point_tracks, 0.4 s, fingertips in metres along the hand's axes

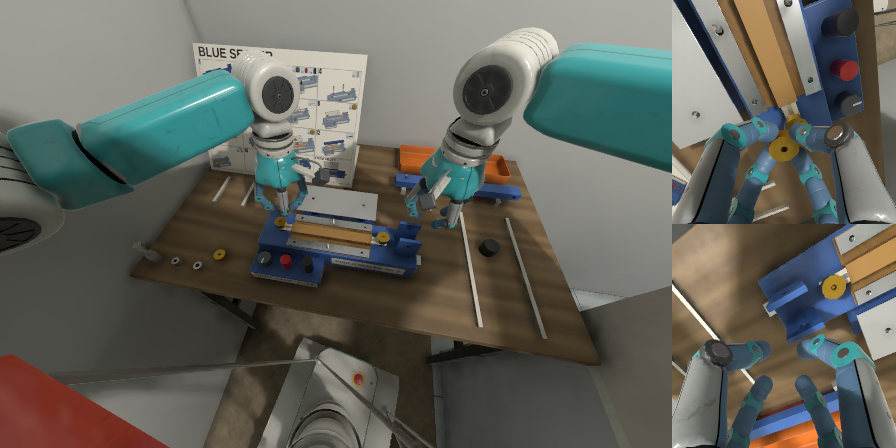R 169 -22 396, 3 57 82, -9 -82 57, 34, tips 0 -24 123, 24 0 123, 0 23 123, -23 0 123. L -104 -36 449, -6 66 75, 26 73 -63, 18, tips 0 15 123, 15 0 123, 0 -17 123, -16 0 123. Base. Head 20 55. Camera 456, 0 -57 -82
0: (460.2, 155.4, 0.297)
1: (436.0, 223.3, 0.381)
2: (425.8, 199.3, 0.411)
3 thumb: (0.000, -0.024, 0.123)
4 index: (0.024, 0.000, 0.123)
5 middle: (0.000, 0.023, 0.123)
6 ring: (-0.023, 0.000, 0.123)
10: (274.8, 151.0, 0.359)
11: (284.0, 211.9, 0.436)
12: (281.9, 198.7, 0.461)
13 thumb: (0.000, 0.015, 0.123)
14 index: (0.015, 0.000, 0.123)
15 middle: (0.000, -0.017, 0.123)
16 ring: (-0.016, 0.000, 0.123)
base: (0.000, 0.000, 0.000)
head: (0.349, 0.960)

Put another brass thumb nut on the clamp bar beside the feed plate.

0: (460.2, 155.2, 0.297)
1: (436.0, 223.2, 0.380)
2: (425.8, 199.2, 0.411)
3 thumb: (0.000, -0.023, 0.123)
4 index: (0.023, 0.000, 0.123)
6 ring: (-0.024, 0.000, 0.123)
10: (299.5, 151.7, 0.364)
11: (305.1, 209.7, 0.445)
12: (301.2, 202.1, 0.459)
13 thumb: (0.000, 0.006, 0.118)
14 index: (0.002, 0.000, 0.116)
15 middle: (0.000, -0.004, 0.116)
16 ring: (-0.003, 0.000, 0.116)
